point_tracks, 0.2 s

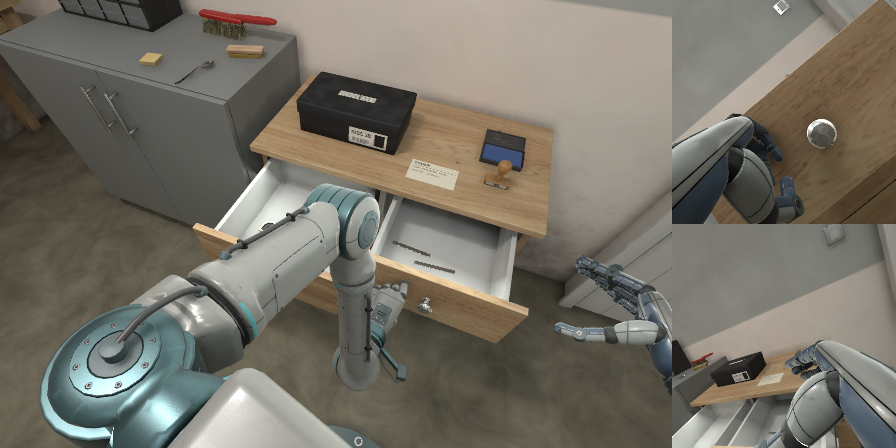R 355 104 507, -74 -19 65, 50 -80 34, 93, tips 15 -10 122, 21 103 119, 4 105 123, -13 105 119, -28 101 98. L 149 181 830, 31 -1 95, -36 92 12, 7, tips 17 -29 104, 18 -66 105, 7 -36 87, -9 -32 78, -18 -32 70. Camera 816, 0 -60 -80
0: (689.9, 324.1, 0.429)
1: (565.0, 328.0, 0.487)
2: (585.1, 261.5, 0.526)
3: (0.015, -0.010, 0.122)
4: (0.021, 0.103, 0.119)
5: (0.004, 0.105, 0.123)
6: (-0.013, 0.105, 0.119)
7: (-0.028, 0.101, 0.098)
10: (388.5, 309.9, 0.716)
11: (394.6, 302.7, 0.832)
12: (398.9, 292.6, 0.828)
13: (0.017, -0.029, 0.104)
14: (0.018, -0.066, 0.105)
15: (0.007, -0.036, 0.087)
16: (-0.009, -0.032, 0.078)
17: (-0.018, -0.032, 0.070)

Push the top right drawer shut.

0: (689.8, 324.1, 0.429)
1: (564.9, 328.0, 0.487)
2: (585.0, 261.5, 0.526)
10: (393.2, 294.5, 0.738)
11: (398.7, 289.2, 0.854)
12: (403.0, 279.1, 0.850)
13: (0.017, -0.028, 0.104)
14: (0.017, -0.066, 0.105)
16: (-0.009, -0.031, 0.078)
17: (-0.017, -0.032, 0.070)
